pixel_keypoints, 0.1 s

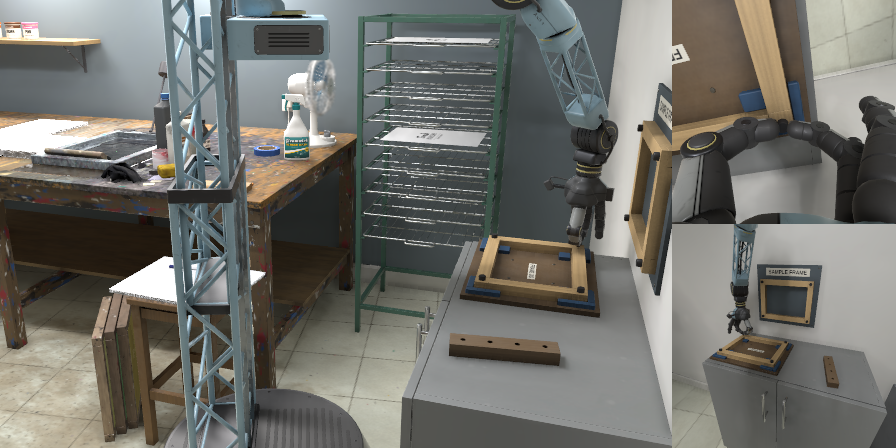R 620 45 1692, -2 94 33, 55 -27 79, 8, tips 0 -18 158, 30 99 174, 0 14 160, -30 99 174. Camera 641, 0 -95 -33

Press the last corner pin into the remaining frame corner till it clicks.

R745465503738533505740530501t500520487i500496502m500470478r500497502
